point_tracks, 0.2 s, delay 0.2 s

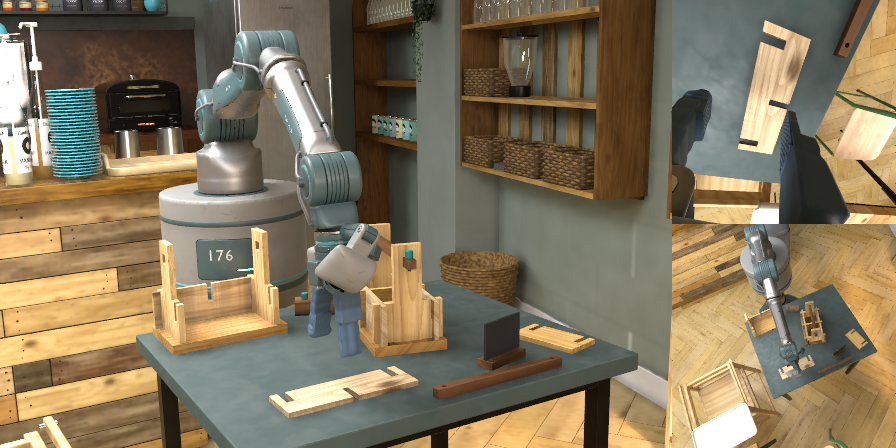R 18 181 1156, 11 99 10, 48 4 -88, 80. Base. Camera 481, -3 -98 -19
0: (338.7, 265.6, 1.144)
1: (331.0, 340.2, 1.200)
2: (364.8, 352.2, 1.112)
base: (0.000, 0.000, 0.000)

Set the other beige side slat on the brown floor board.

0: (352.2, 275.5, 1.138)
1: (343.6, 351.5, 1.191)
2: (378.1, 362.9, 1.102)
